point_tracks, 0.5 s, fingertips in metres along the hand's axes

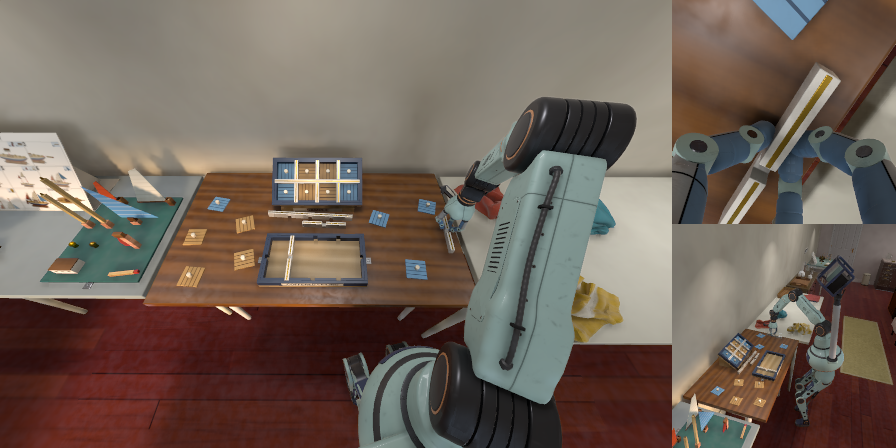R 420 8 846, 0 58 82, 100 7 -5, 8, tips 0 -15 147, 6 9 143, -5 9 143. Base. Camera 713, 0 -58 -82
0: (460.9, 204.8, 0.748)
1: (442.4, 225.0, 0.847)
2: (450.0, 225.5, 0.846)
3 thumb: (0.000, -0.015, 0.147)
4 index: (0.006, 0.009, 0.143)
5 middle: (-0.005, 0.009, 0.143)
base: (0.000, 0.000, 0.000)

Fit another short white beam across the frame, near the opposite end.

0: (457.4, 197.1, 0.702)
1: (439.2, 219.4, 0.800)
2: (444.8, 219.8, 0.799)
3 thumb: (0.000, 0.003, 0.137)
4 index: (-0.004, -0.002, 0.135)
5 middle: (0.006, -0.003, 0.135)
